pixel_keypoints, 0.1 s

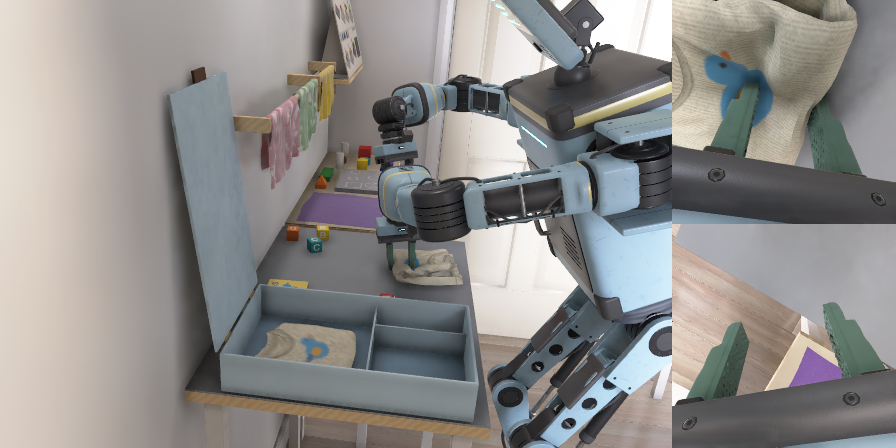R 176 -97 1589, 16 98 10, -84 19 -52, 59. L 159 96 1439, 7 88 46, -100 9 -2, 38. Base. Camera 648, 4 -92 -38

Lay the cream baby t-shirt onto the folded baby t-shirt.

R557379500 L564493501555560501575556500 B500500500
